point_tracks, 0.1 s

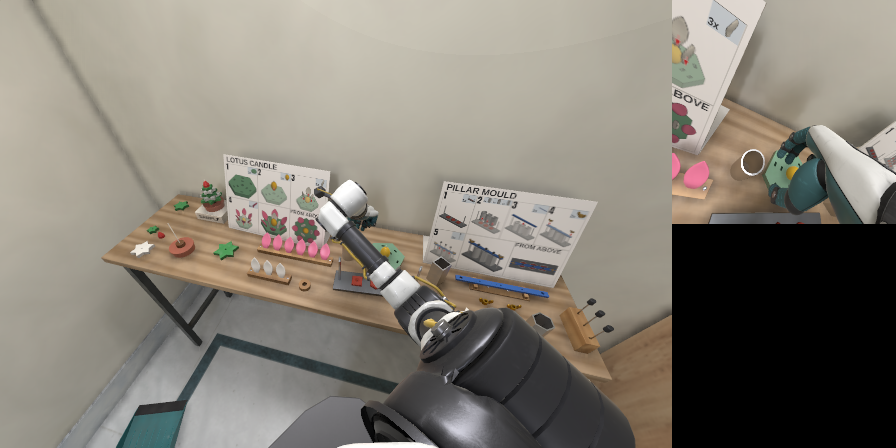R 68 23 820, -2 77 64, 49 -55 68, 37, tips 15 21 124, 24 73 125, 6 73 125, -10 40 66, -22 39 59. Base. Head -42 42. Camera 728, 0 -74 -68
0: (359.1, 199.7, 0.743)
1: (352.0, 235.3, 0.801)
2: (359.6, 225.3, 0.840)
3: (0.015, 0.021, 0.124)
4: (0.024, 0.073, 0.125)
5: (0.006, 0.073, 0.125)
6: (-0.010, 0.040, 0.066)
7: (-0.022, 0.039, 0.059)
base: (0.000, 0.000, 0.000)
head: (-0.725, 0.738)

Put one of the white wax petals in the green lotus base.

0: (336.1, 201.5, 0.738)
1: (331.2, 237.7, 0.793)
2: (338.9, 227.4, 0.834)
3: (0.015, 0.020, 0.124)
5: (0.006, 0.072, 0.124)
7: (-0.021, 0.039, 0.059)
base: (0.000, 0.000, 0.001)
head: (-0.722, 0.738)
